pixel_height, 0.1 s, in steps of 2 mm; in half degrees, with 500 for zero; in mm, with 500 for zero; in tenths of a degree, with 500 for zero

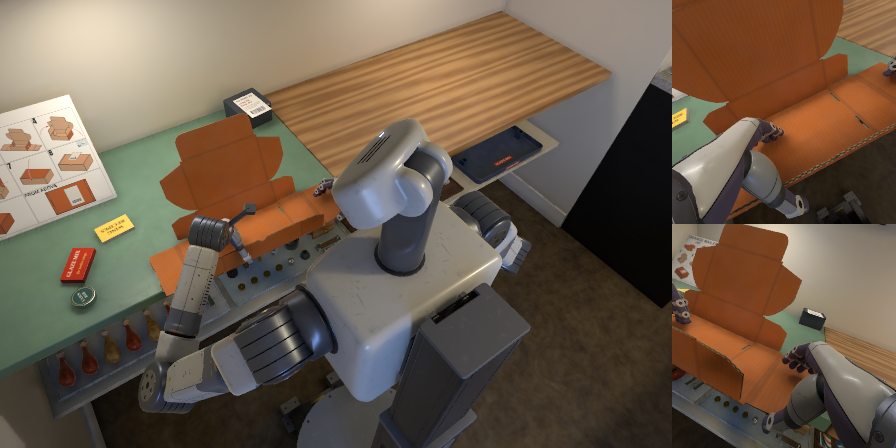R 5 1002 897, -51 86 -2, -59 -34 73, 82, tips 15 -2 125, 21 95 125, 4 95 125, -13 96 122, -27 96 106. L -220 992 736, 36 93 4, 48 -15 -87, 96, tips 16 8 122, 21 -105 124, 4 -106 125, -12 -108 121, -28 -103 103. Base. Camera 1873, 2 77 64, 100 -3 0

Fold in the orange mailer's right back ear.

R328201444493495496497t499502500i500500500m500499500r500501499l500500500 L242249436496500496500t498499501i501499500m500500500r497515504l500499499 B500500500
